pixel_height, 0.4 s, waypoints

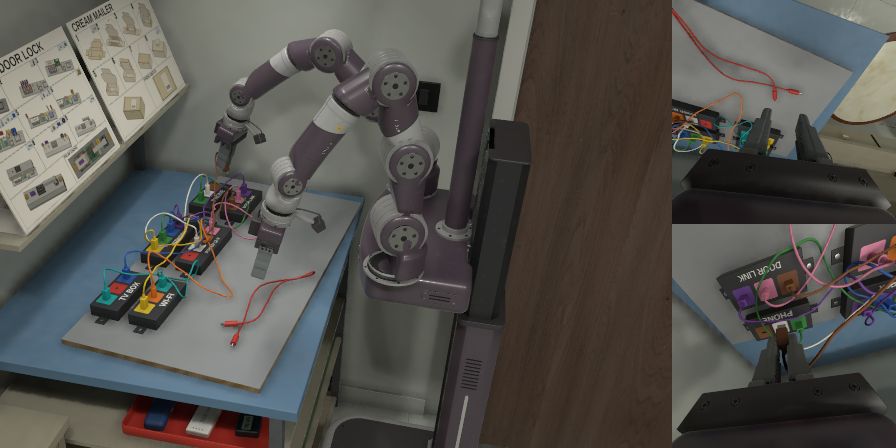R -259 907 1846, -27 96 11, -38 0 -93, 15. L -107 871 1284, -24 97 3, -10 1 -100, 36. Base. Camera 1074, 3 51 86, 100 -6 0

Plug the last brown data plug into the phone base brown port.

R213156143509489523495 L260265203500500500500 B500500500
